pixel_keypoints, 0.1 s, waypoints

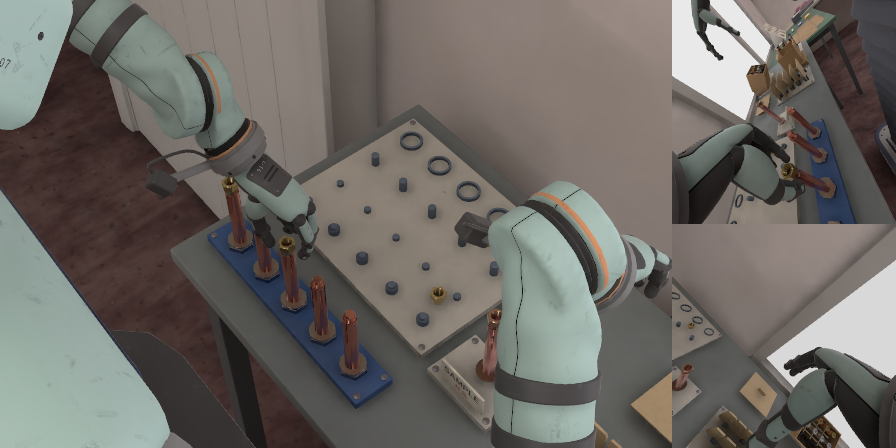R 222 73 868, 4 63 78, 80 -49 36, 81, tips 13 -10 103, 18 89 104, 3 90 105. L -54 23 1122, 3 63 77, -91 -30 28, 16, tips 13 -19 104, 13 -59 106, 5 -36 62. Base. Camera 998, -4 -63 -78

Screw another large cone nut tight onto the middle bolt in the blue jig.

R787492499719676500804582499t500500500 L438415500429528495466522506t500500500i499500500m500500500 B500499500
